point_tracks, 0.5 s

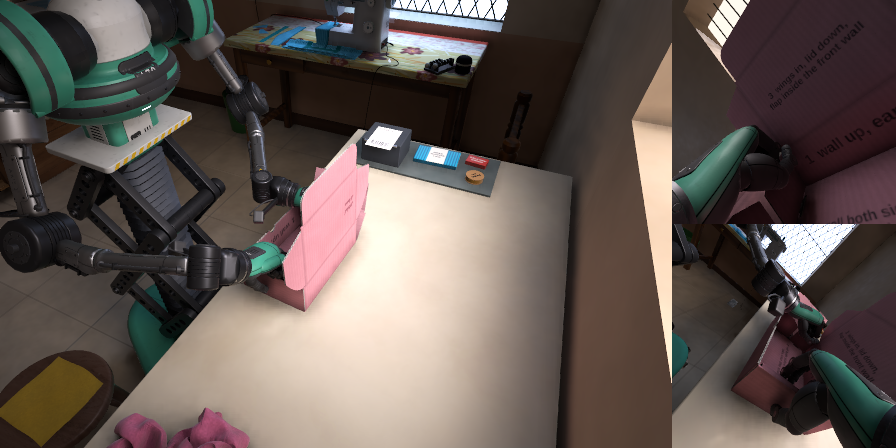R -137 116 862, 17 64 75, 50 -71 50, 28, tips 15 26 124, 24 69 125, 6 69 125, -10 41 58, -21 39 59. L 26 2 975, 70 64 32, -66 42 62, 0, tips 35 -65 102, 21 -42 63, 6 -40 63, -10 -38 59, -22 -37 55. Base. Camera 697, 0 -75 -66
0: (250.5, 243.5, 0.772)
1: (262.5, 287.6, 0.850)
2: (275.8, 269.7, 0.874)
3: (0.015, 0.026, 0.124)
4: (0.024, 0.069, 0.125)
5: (0.006, 0.069, 0.125)
6: (-0.010, 0.041, 0.058)
7: (-0.021, 0.039, 0.059)
10: (309.4, 190.1, 0.937)
11: (343.2, 225.6, 0.981)
12: (349.0, 222.1, 0.969)
13: (0.035, -0.065, 0.102)
14: (0.021, -0.042, 0.063)
15: (0.006, -0.040, 0.063)
16: (-0.010, -0.038, 0.059)
17: (-0.022, -0.037, 0.055)
base: (0.000, 0.000, 0.000)

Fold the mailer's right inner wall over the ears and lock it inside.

0: (260.2, 246.7, 0.795)
1: (265.0, 292.8, 0.864)
2: (277.1, 278.5, 0.890)
3: (0.015, 0.031, 0.123)
4: (0.023, 0.066, 0.125)
5: (0.006, 0.066, 0.124)
6: (-0.010, 0.041, 0.064)
10: (311.3, 197.1, 0.951)
11: (346.5, 230.6, 0.992)
12: (352.0, 226.8, 0.980)
13: (0.034, -0.066, 0.102)
15: (0.005, -0.039, 0.069)
16: (-0.010, -0.038, 0.058)
17: (-0.023, -0.037, 0.056)
